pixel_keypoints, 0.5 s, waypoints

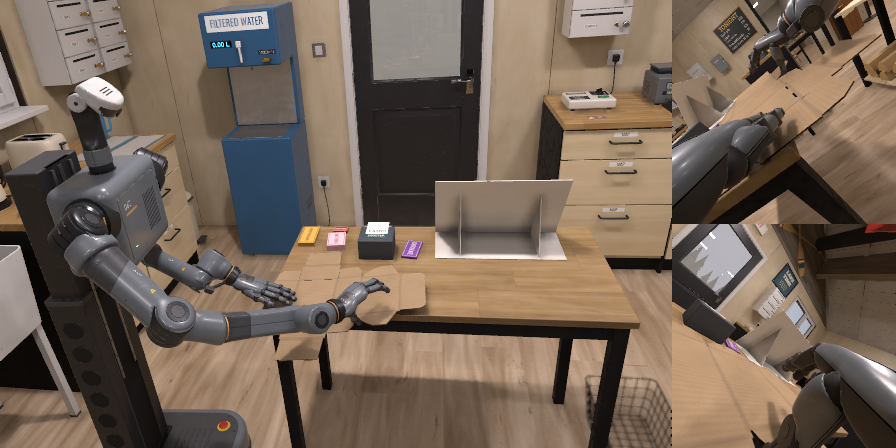R 91 229 1500, 56 42 71, 49 -86 13, 96, tips 17 -9 122, 29 106 123, 6 107 125, -18 107 121. L -225 273 1648, 29 87 40, -95 20 25, 28, tips 58 -104 74, 33 -143 96, 6 -153 102, -22 -144 97. Base. Camera 1725, -8 -89 -44

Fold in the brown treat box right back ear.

R509597500521645500540591500t501501500i500500500m500500500r500500500 L416584504423632503433631506t500500500i500500500m499517514r500500500 B500500500
